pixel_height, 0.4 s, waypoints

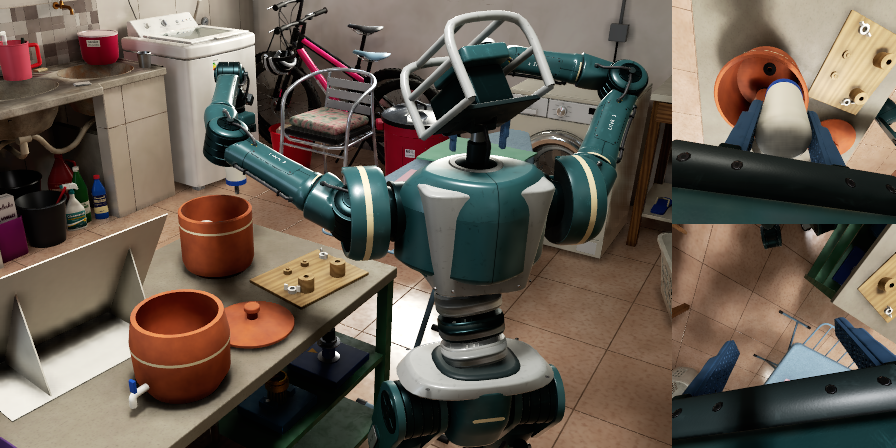R 332 506 1561, 0 100 0, -99 0 -16, 110. L -250 576 1657, 0 100 -2, 82 -1 -57, 49. Base. Camera 865, 0 41 91, 100 0 0

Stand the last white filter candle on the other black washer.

R477143359 L222160278500498501491 B500500500
